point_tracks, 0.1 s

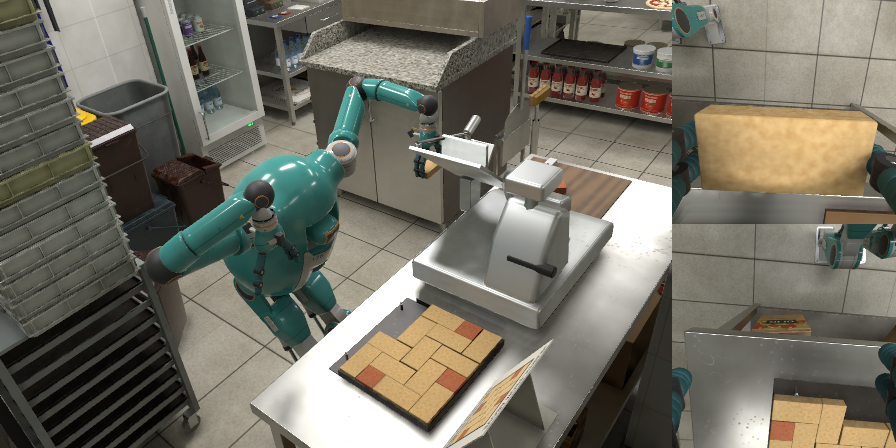R -154 125 1514, 12 82 56, 55 -52 65, 126, tips 0 -75 146, 12 74 147, -12 74 147. L 340 -210 2124, 12 82 56, 65 -49 58, 105, tips 0 62 146, 12 -61 147, -12 -60 147. Base. Camera 1190, -12 -82 -56
0: (267.1, 233.5, 1.447)
1: (257.4, 288.0, 1.466)
2: (292.5, 255.5, 1.561)
3: (0.000, -0.075, 0.146)
4: (0.012, 0.074, 0.147)
5: (-0.012, 0.074, 0.147)
10: (427.6, 135.0, 2.057)
11: (438.1, 157.7, 2.161)
12: (418.9, 172.6, 2.088)
13: (0.000, 0.062, 0.146)
14: (0.012, -0.061, 0.147)
15: (-0.012, -0.060, 0.147)
base: (0.000, 0.000, 0.000)

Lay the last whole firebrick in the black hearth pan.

10: (427.7, 134.8, 2.057)
11: (437.1, 158.3, 2.156)
12: (420.2, 171.4, 2.092)
13: (0.000, 0.035, 0.147)
14: (0.012, -0.039, 0.149)
15: (-0.012, -0.039, 0.148)
base: (-0.015, -0.033, 0.008)
